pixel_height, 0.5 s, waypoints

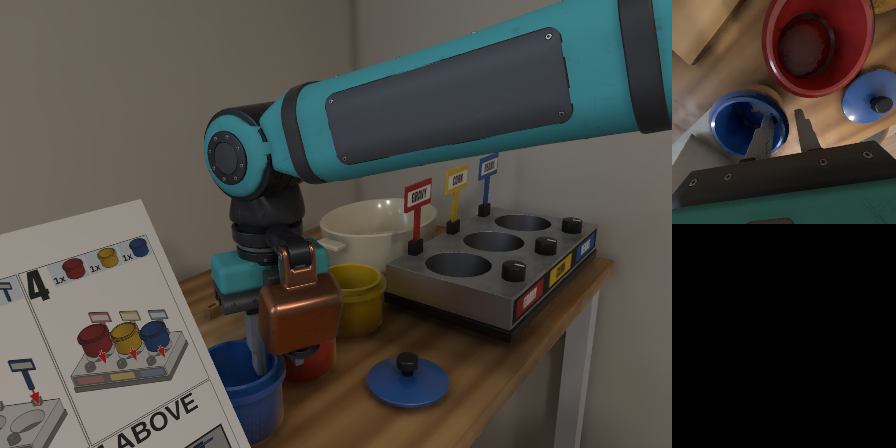R -75 310 494, 0 100 0, 91 0 41, 30. Camera 380, -1 31 95, 100 4 0

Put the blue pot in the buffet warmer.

R277358067500500500470
